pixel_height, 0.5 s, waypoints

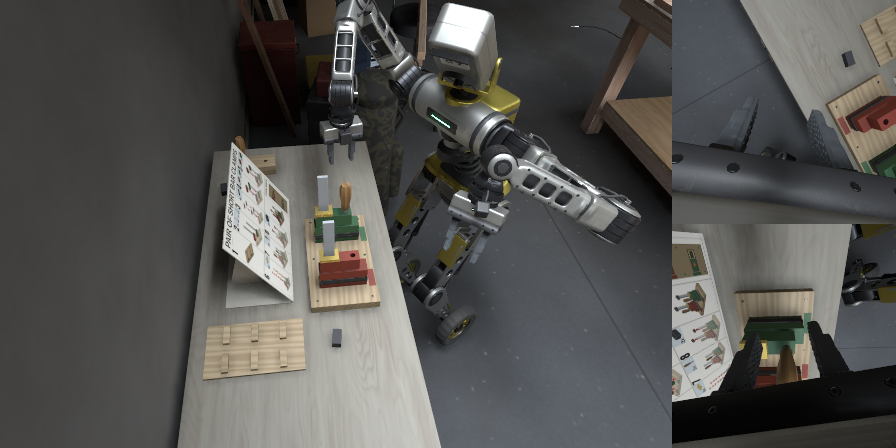R 9 834 1031, 0 100 -1, 95 0 30, 49. L 270 769 627, -25 91 -34, -81 0 59, 53. Base. Camera 1102, 0 74 68, 100 1 0

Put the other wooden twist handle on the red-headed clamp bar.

R312137251501430500500 L460250332500500500500 B500500500
